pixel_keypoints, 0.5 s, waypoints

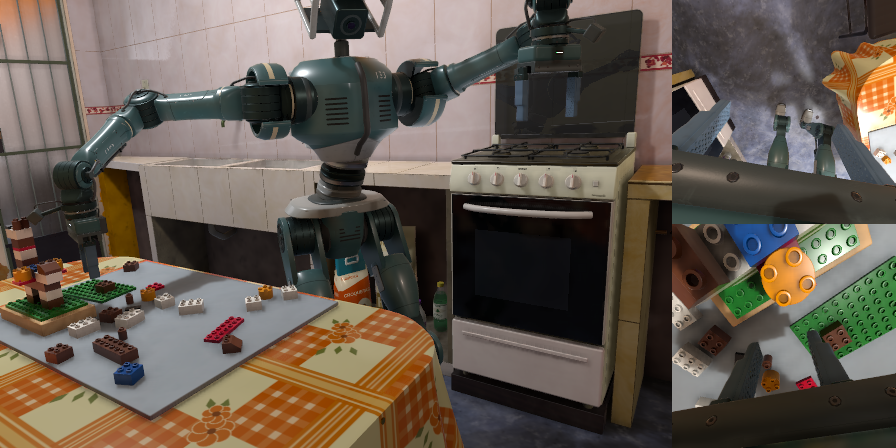R -539 100 1093, 6 97 24, -61 -15 78, 49. L 403 -213 948, 6 97 23, -93 14 -35, 110. Base. Camera 411, -6 -97 -23

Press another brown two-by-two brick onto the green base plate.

R227513378231612370246593390 L711234500
